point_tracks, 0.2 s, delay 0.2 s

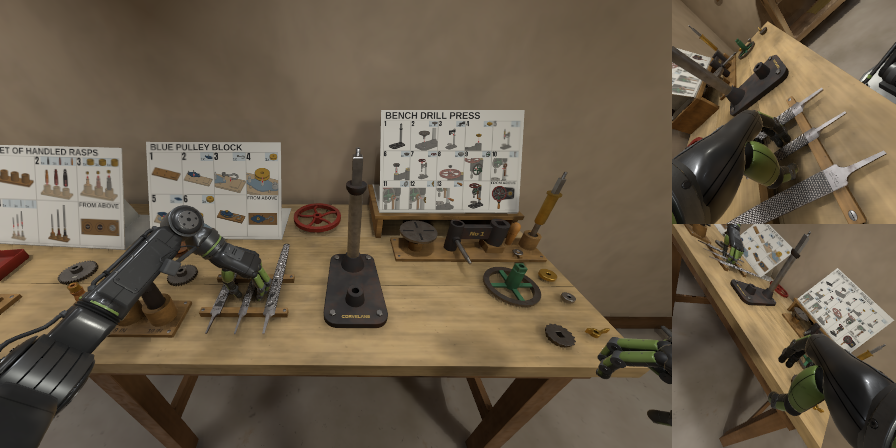R 415 234 365, -13 68 73, -50 -68 54, 48, tips 15 16 124, 24 78 125, 6 79 125, -10 41 65, -21 39 60. L -212 169 636, 0 83 56, -100 0 1, 33, tips 15 -23 124, 24 -71 125, 6 -71 125, -10 -40 66, -22 -39 60. Base. Camera 516, 0 -82 -57
0: (740.7, 366.7, 0.278)
1: (661.3, 416.7, 0.347)
2: (607.1, 366.8, 0.383)
3: (0.015, 0.016, 0.124)
4: (0.024, 0.078, 0.125)
5: (0.006, 0.079, 0.125)
6: (-0.010, 0.041, 0.065)
7: (-0.021, 0.039, 0.060)
10: (237.3, 255.4, 0.568)
11: (236.9, 292.6, 0.636)
12: (258.8, 292.7, 0.636)
13: (0.015, -0.023, 0.124)
14: (0.024, -0.071, 0.125)
15: (0.006, -0.071, 0.125)
16: (-0.010, -0.040, 0.066)
17: (-0.022, -0.039, 0.060)
base: (0.000, 0.000, 0.000)

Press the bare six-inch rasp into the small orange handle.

0: (740.6, 366.8, 0.278)
1: (661.4, 416.8, 0.346)
2: (607.0, 366.8, 0.383)
7: (-0.021, 0.039, 0.059)
10: (237.1, 253.0, 0.564)
11: (236.8, 290.8, 0.631)
12: (258.7, 290.8, 0.631)
13: (0.015, -0.022, 0.124)
14: (0.024, -0.070, 0.125)
15: (0.006, -0.070, 0.125)
16: (-0.010, -0.040, 0.065)
17: (-0.021, -0.039, 0.060)
